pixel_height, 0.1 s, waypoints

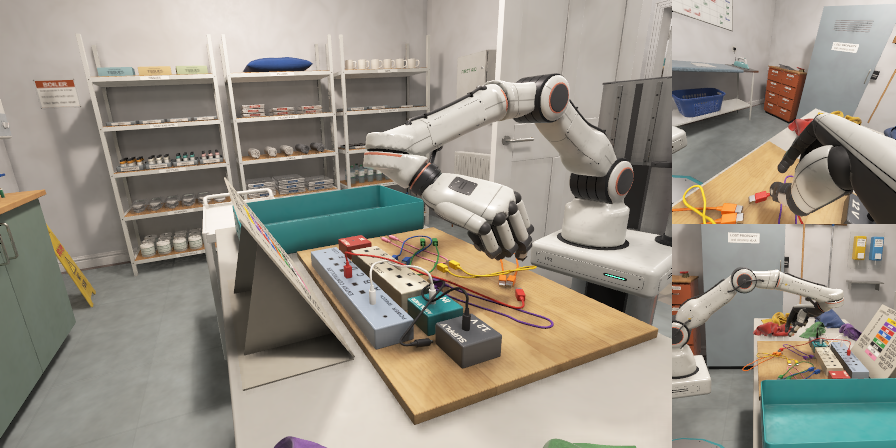R 305 262 634, 46 88 13, 60 -20 -77, 6, tips 21 47 177, 22 86 178, 9 62 105, -14 57 94, -30 55 84. Base. Camera 388, -2 29 96, 100 6 0

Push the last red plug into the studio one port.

R513253120504463512501t500500500i499499500m500501500r500500500l500499499 B500500500
